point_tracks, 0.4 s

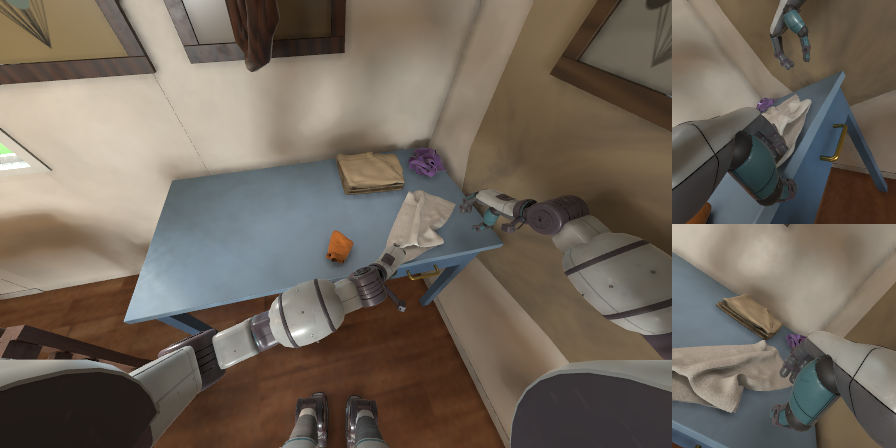R 465 -20 774, -5 45 89, -20 -88 43, 49, tips 21 23 153, 30 93 155, 5 93 154. L 201 151 808, 19 35 92, -51 84 -21, 44, tips 21 -26 153, 30 -90 155, 6 -90 155. Base. Head 0 52. Camera 1542, 0 -61 -79
0: (493.2, 198.1, 0.667)
1: (474.4, 226.0, 0.759)
2: (465.1, 208.7, 0.789)
3: (0.021, 0.023, 0.153)
4: (0.030, 0.093, 0.155)
5: (0.005, 0.093, 0.154)
10: (392.3, 258.2, 0.698)
11: (386.7, 272.8, 0.801)
12: (394.7, 257.3, 0.815)
13: (0.021, -0.026, 0.153)
14: (0.030, -0.090, 0.155)
15: (0.006, -0.090, 0.155)
base: (0.000, 0.000, 0.000)
head: (0.001, 0.909)

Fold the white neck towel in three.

0: (493.1, 198.1, 0.667)
1: (474.4, 226.0, 0.759)
2: (465.1, 208.7, 0.789)
3: (0.021, 0.024, 0.153)
4: (0.030, 0.092, 0.155)
10: (387.6, 271.3, 0.701)
11: (387.9, 274.2, 0.816)
12: (395.2, 259.6, 0.811)
13: (0.021, -0.027, 0.153)
14: (0.030, -0.086, 0.154)
15: (0.006, -0.088, 0.154)
head: (0.003, 0.909)
